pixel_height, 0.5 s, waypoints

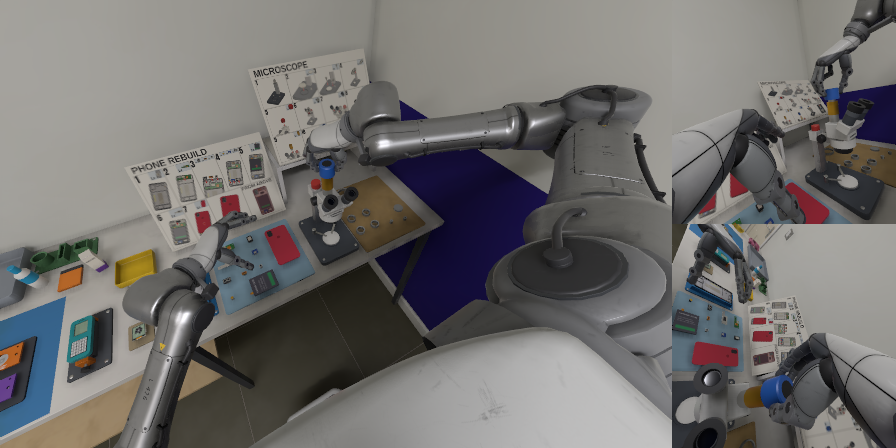R -27 417 546, 1 94 35, -98 -6 19, 36, tips 14 21 134, 26 72 136, 6 74 135, -11 47 60. L -216 518 372, 48 73 48, 9 50 -86, 104, tips 9 10 133, 25 -112 135, 7 -113 135, -11 -113 131. Base. Head -29 50. Camera 741, 0 77 64, 100 0 0

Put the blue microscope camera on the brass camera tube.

R325168316500500500485t499522495i498487497m500491497r500500500 L249241223500500500500 B500500500 E501500
